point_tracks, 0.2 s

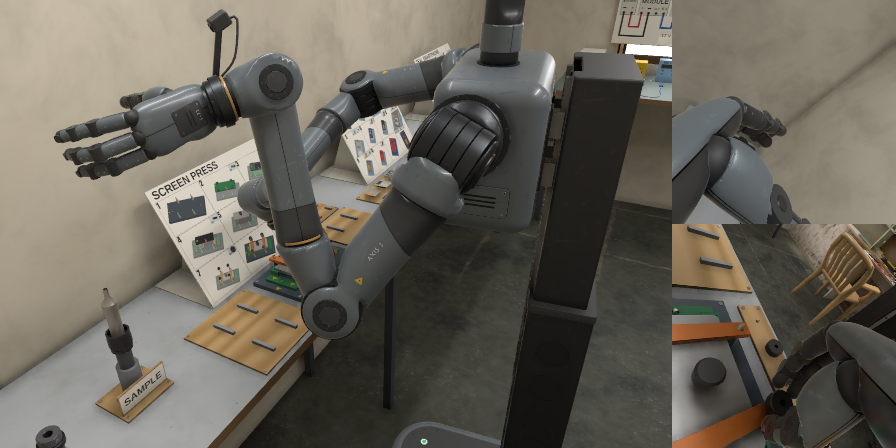R -60 91 1250, 4 88 48, 99 -10 10, 27, tips 17 25 123, 25 68 125, 6 69 124, -13 40 67. L -295 -128 664, -93 2 36, 28 -61 75, 96, tips 17 13 122, 29 -106 123, 6 -107 125, -18 -107 121. Base. Camera 1545, -3 -88 -48
0: (306.7, 216.7, 1.192)
1: (300.0, 262.2, 1.247)
2: (319.7, 260.1, 1.252)
3: (0.017, 0.025, 0.123)
4: (0.025, 0.068, 0.125)
5: (0.006, 0.069, 0.124)
6: (-0.013, 0.040, 0.067)
10: (179.5, 112.0, 0.620)
11: (127.3, 101.5, 0.707)
12: (71.1, 144.1, 0.620)
13: (0.017, 0.013, 0.122)
14: (0.029, -0.106, 0.123)
15: (0.006, -0.107, 0.125)
16: (-0.018, -0.107, 0.121)
base: (0.000, 0.000, 0.000)

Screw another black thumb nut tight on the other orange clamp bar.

0: (306.8, 216.7, 1.192)
1: (300.1, 262.1, 1.248)
2: (319.7, 260.1, 1.253)
4: (0.025, 0.067, 0.124)
6: (-0.013, 0.041, 0.066)
10: (179.9, 111.3, 0.621)
11: (127.8, 100.9, 0.708)
12: (71.7, 143.2, 0.621)
base: (0.000, 0.000, -0.001)
